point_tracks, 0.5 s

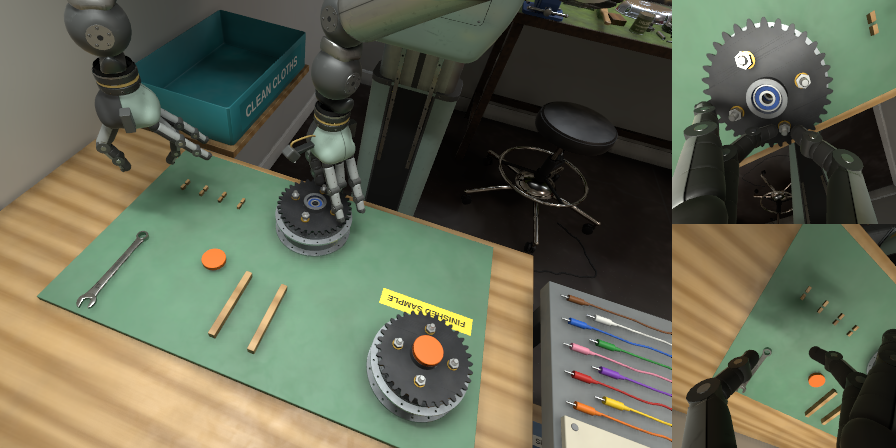R -340 -116 687, -10 64 76, 93 -20 29, 58, tips 0 -39 145, 23 103 129, 0 37 146, -23 101 131. L -22 -78 752, -10 64 76, -59 -66 48, 14, tips 0 17 144, 23 -84 143, 0 -15 145, -23 -88 141. Base. Camera 626, 10 -64 -76
0: (125.3, 99.7, 0.596)
1: (123.0, 162.1, 0.676)
2: (169.6, 155.4, 0.699)
3: (0.000, -0.039, 0.145)
4: (0.023, 0.103, 0.129)
5: (0.000, 0.037, 0.146)
6: (-0.023, 0.101, 0.131)
10: (329.0, 133.5, 0.661)
11: (318.8, 178.2, 0.760)
12: (328.7, 188.7, 0.744)
13: (0.000, 0.017, 0.144)
14: (0.023, -0.084, 0.143)
15: (0.000, -0.015, 0.145)
16: (-0.023, -0.088, 0.141)
base: (0.000, 0.000, 0.000)

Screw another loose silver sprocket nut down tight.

0: (125.4, 99.9, 0.596)
1: (123.0, 162.3, 0.676)
2: (169.7, 155.5, 0.699)
3: (0.000, -0.038, 0.145)
6: (-0.023, 0.103, 0.129)
10: (328.6, 134.4, 0.664)
11: (315.2, 180.8, 0.759)
12: (332.5, 187.8, 0.751)
13: (0.000, 0.018, 0.145)
14: (0.023, -0.099, 0.132)
15: (0.000, -0.017, 0.146)
16: (-0.023, -0.100, 0.131)
